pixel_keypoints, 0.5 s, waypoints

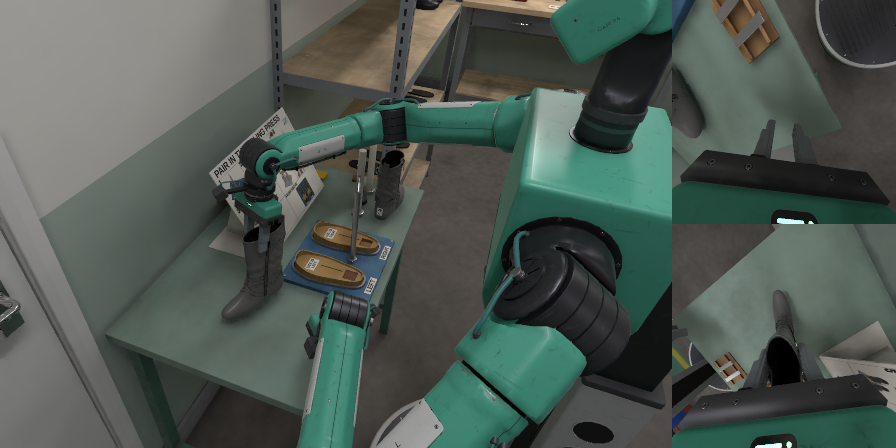R -185 41 1069, -14 85 51, -71 -44 55, 40. L -38 287 965, -26 62 74, 40 77 -50, 26. Base. Camera 906, 4 -78 -63

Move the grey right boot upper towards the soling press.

R423464508427539510413523506 L495666500485719500477689500 B500500500
